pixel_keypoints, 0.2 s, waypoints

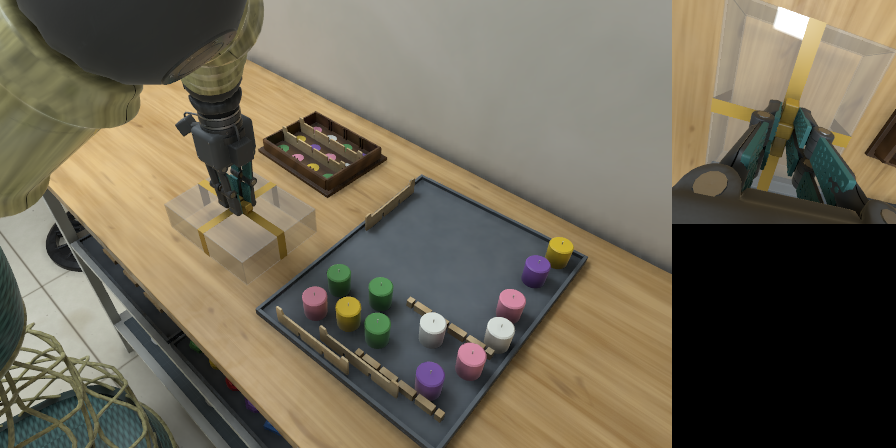R -169 -46 897, 2 73 69, 67 -52 52, 18. Base. Camera 675, -3 -72 -69

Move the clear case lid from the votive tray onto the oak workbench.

R388376505396467510404459500 B500500500
